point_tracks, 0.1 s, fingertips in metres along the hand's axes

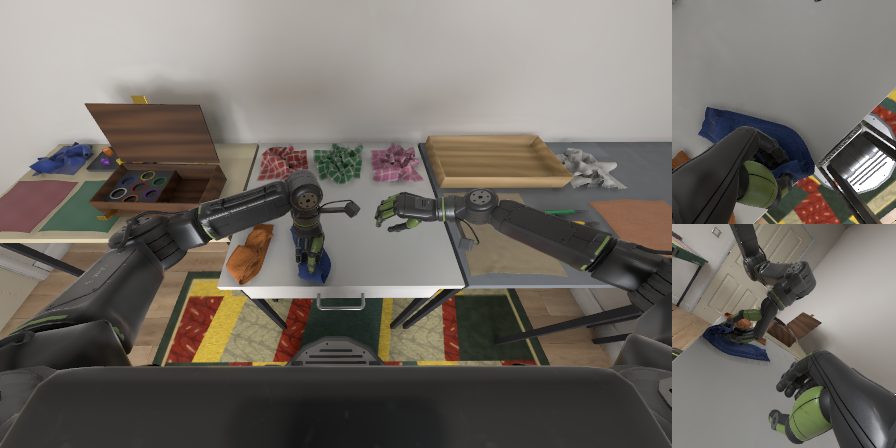R 138 4 618, -47 40 78, -85 -45 -28, 24, tips 15 27 124, 21 66 125, 4 67 125, -13 67 122, -27 68 110. L -62 115 579, -12 99 12, -11 11 -99, 4, tips 15 -44 121, 21 -62 124, 4 -65 124, -12 -61 122, -28 -64 109. Base. Head 0 55. Camera 1361, 0 -57 -82
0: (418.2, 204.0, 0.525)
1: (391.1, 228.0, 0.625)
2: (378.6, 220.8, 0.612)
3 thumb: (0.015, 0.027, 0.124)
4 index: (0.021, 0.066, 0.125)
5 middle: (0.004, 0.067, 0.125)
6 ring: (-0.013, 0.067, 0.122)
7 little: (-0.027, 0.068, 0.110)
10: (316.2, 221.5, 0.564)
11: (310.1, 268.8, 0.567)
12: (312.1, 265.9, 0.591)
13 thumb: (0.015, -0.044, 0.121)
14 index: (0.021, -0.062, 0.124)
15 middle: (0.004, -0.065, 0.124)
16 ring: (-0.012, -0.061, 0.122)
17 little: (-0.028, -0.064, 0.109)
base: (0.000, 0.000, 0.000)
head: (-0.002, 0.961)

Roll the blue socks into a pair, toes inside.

0: (418.1, 204.0, 0.525)
1: (391.1, 228.0, 0.625)
2: (378.6, 220.8, 0.612)
6 ring: (-0.012, 0.067, 0.122)
7 little: (-0.027, 0.069, 0.110)
10: (316.2, 220.6, 0.561)
11: (310.8, 267.2, 0.572)
12: (312.4, 264.5, 0.592)
13 thumb: (0.017, -0.052, 0.118)
14 index: (0.021, -0.056, 0.123)
15 middle: (0.004, -0.065, 0.123)
16 ring: (-0.012, -0.062, 0.122)
head: (-0.004, 0.961)
